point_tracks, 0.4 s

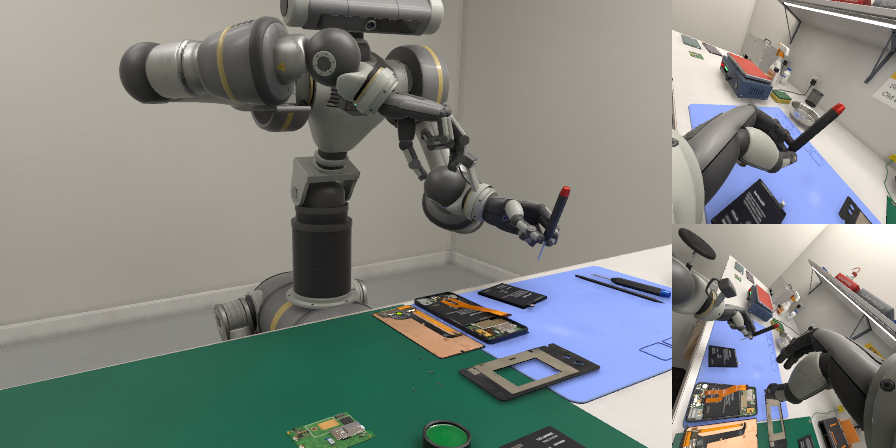R 137 -77 714, 27 95 14, 96 -26 -8, 29, tips 12 19 105, 20 61 105, 5 60 105, -8 34 55, -18 33 50. L 314 19 790, 15 56 -82, -99 2 -16, 4, tips 13 -30 104, 19 -49 106, 5 -45 105, -9 -36 47, -18 -35 43. Camera 298, 0 -97 -23
0: (413.4, 79.0, 0.698)
1: (418.1, 171.2, 0.716)
2: (453.3, 161.4, 0.712)
3: (0.012, 0.019, 0.105)
4: (0.020, 0.061, 0.105)
5: (0.005, 0.060, 0.105)
6: (-0.008, 0.034, 0.055)
7: (-0.018, 0.033, 0.050)
10: (510.4, 194.5, 0.888)
11: (536.5, 235.7, 0.788)
12: (551.5, 235.2, 0.792)
13: (0.013, -0.030, 0.104)
14: (0.019, -0.049, 0.106)
15: (0.005, -0.045, 0.105)
16: (-0.009, -0.036, 0.047)
17: (-0.018, -0.035, 0.043)

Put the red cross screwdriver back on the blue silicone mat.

0: (361.1, 97.4, 0.719)
1: (385.6, 183.5, 0.728)
2: (417.3, 166.8, 0.713)
3: (0.013, 0.019, 0.105)
4: (0.020, 0.060, 0.105)
5: (0.005, 0.061, 0.105)
10: (534.5, 179.1, 0.886)
11: (561.2, 235.6, 0.811)
12: (572.3, 235.0, 0.816)
13: (0.015, -0.043, 0.100)
14: (0.019, -0.042, 0.103)
15: (0.005, -0.041, 0.103)
